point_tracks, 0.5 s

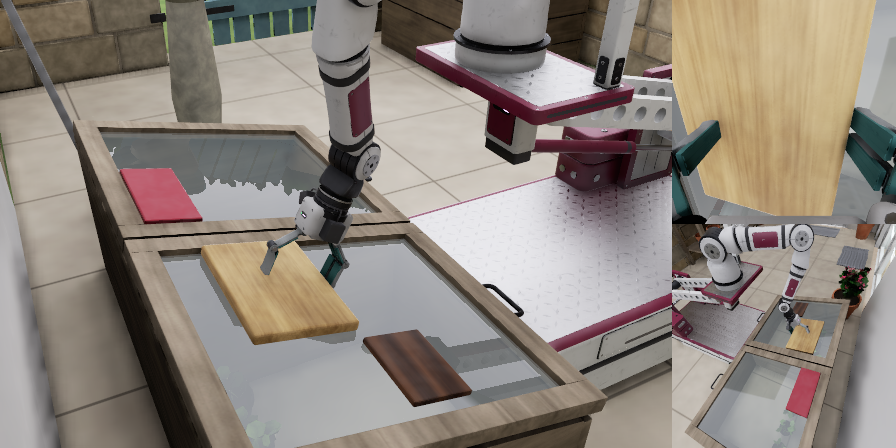R -71 95 1208, -42 86 30, 79 18 58, 120. Camera 764, -1 -84 -54
0: (322.7, 218.5, 1.172)
1: (261.3, 271.0, 1.168)
2: (326.3, 281.5, 1.249)

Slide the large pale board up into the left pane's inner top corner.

0: (283.8, 220.2, 1.136)
1: (218.9, 272.9, 1.129)
2: (287.9, 285.4, 1.212)
